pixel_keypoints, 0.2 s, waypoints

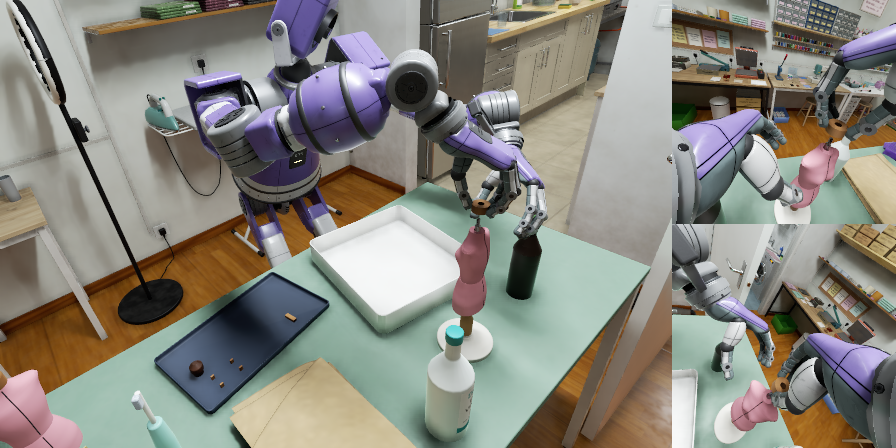R 225 -34 643, 10 83 55, 98 3 -22, 20, tips 16 30 124, 21 65 125, 4 64 125, -12 60 122. L 282 -7 716, -44 90 5, -66 -36 65, 68, tips 15 -5 124, 21 -88 126, 4 -88 125, -13 -89 122. Base. Camera 661, -9 -83 -55

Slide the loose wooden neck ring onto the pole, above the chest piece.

R649361505633470502651470507t499507498i500493498m500497499r500500500 L692401501637480503686508498t500501500i501499500m500500500r500500500 B500500500
